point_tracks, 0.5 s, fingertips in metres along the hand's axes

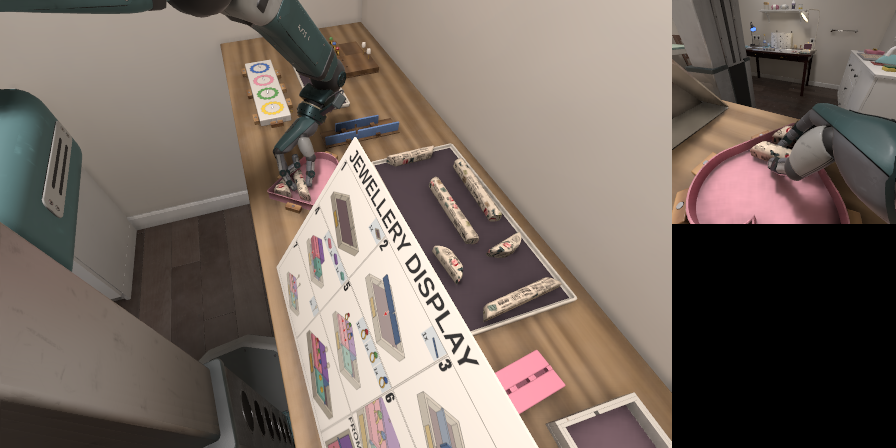R -78 -90 709, 21 94 27, -95 26 -16, 8, tips 15 30 124, 15 62 125, 7 45 62. Base. Camera 1396, -2 -60 -80
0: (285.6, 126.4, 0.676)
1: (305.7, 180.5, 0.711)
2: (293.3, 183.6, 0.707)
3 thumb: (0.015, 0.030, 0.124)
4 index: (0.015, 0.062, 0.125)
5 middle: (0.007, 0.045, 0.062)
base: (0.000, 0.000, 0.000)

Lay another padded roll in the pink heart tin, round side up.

0: (279.7, 127.9, 0.675)
1: (299.0, 182.2, 0.709)
2: (290.2, 184.5, 0.706)
3 thumb: (0.016, 0.038, 0.122)
4 index: (0.016, 0.055, 0.123)
5 middle: (0.006, 0.045, 0.062)
